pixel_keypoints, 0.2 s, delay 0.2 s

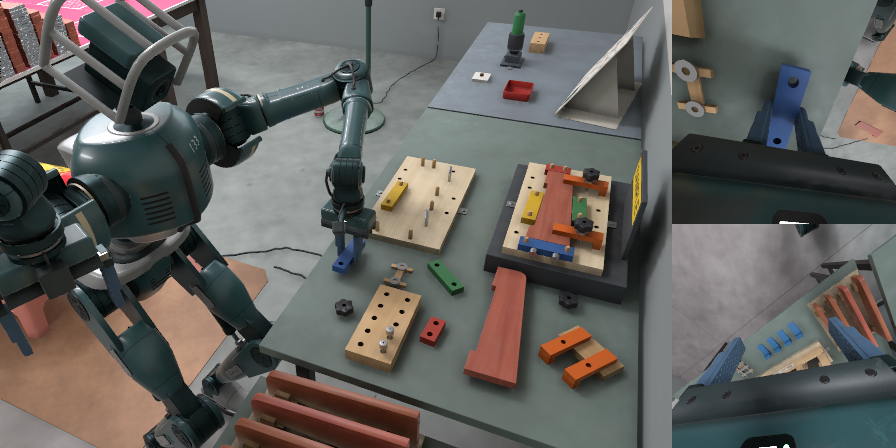R -344 125 715, 4 80 60, 75 -42 51, 110. L 30 65 1234, 3 80 60, -89 -25 38, 29. Base. Camera 1605, -3 -80 -60

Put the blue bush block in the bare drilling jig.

R204536500 L534440505531502503535510506 B500500500
